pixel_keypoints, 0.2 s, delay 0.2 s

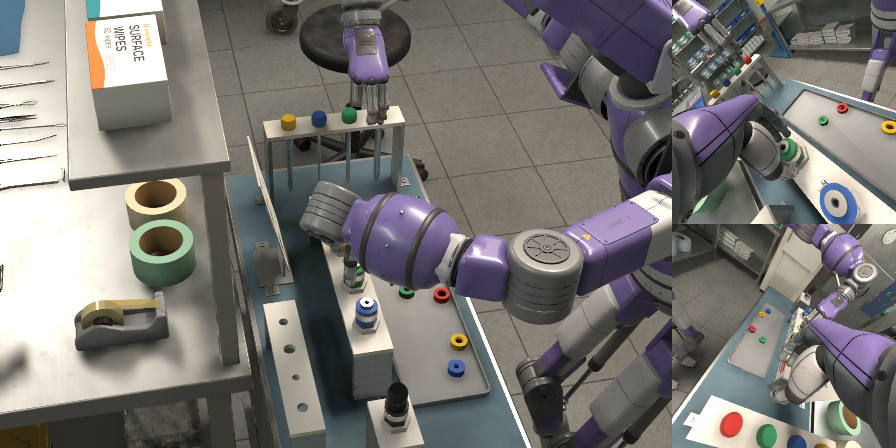R 63 -198 1739, 0 73 68, 11 68 -73, 40, tips 15 19 125, 24 74 125, 6 75 125, -10 40 66. L 28 64 1577, 0 75 67, -19 65 -73, 40, tips 15 -19 125, 24 -74 126, 7 -75 126, -10 -40 66. Base. Camera 1268, 1 -74 -68

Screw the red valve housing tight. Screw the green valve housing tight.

R515303480501376480524406482t500500499i500500500r500501500 L519472499529578502505541498t500500500i500499500m500500500r500500499 B500500500
